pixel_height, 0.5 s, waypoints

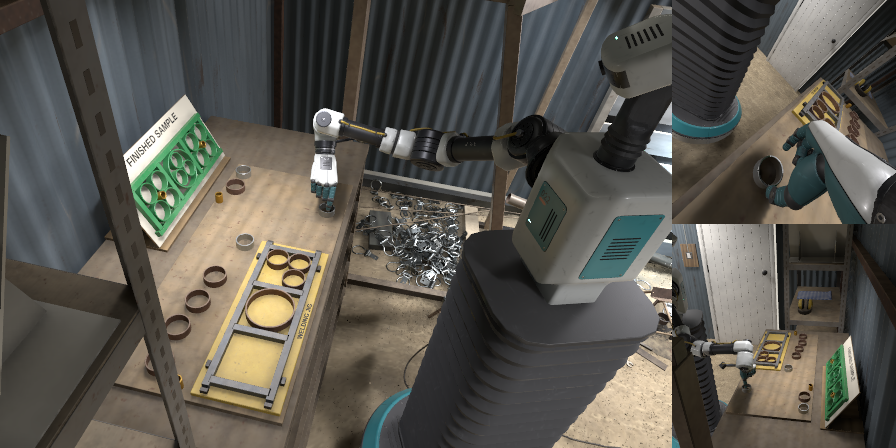R 53 889 1120, 0 100 -2, 6 -2 -100, 38, tips 15 10 125, 15 83 126, 6 43 74, -10 40 66, -21 39 60. Base. Camera 959, 6 66 75, 100 -9 0

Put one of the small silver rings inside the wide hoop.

R326205042501499500501t500500500i500500500m500500499r500500499l501500500 B500500500
